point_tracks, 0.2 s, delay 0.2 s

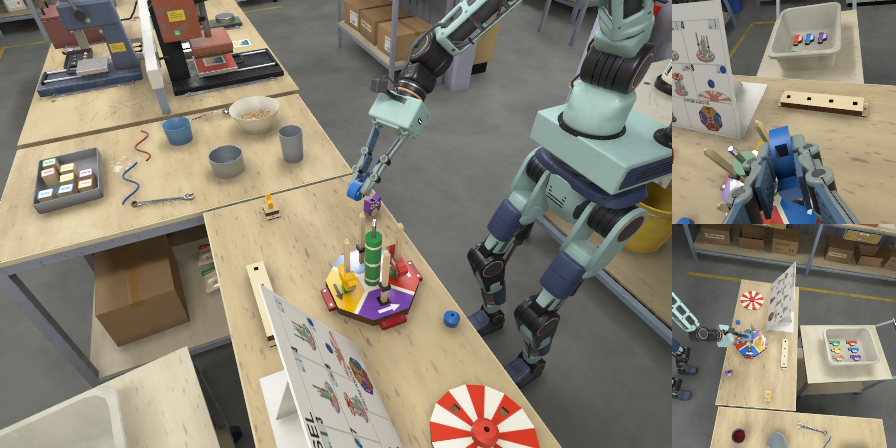R 53 -83 832, -47 88 4, -75 -42 51, 18. Base. Camera 743, -3 -73 -68
0: (390.5, 127.4, 0.828)
1: (369.2, 184.8, 0.823)
2: (354.4, 177.7, 0.842)
base: (0.000, 0.000, 0.000)

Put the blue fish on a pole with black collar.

0: (401.0, 135.7, 0.804)
1: (366.0, 188.6, 0.815)
2: (357.9, 181.5, 0.833)
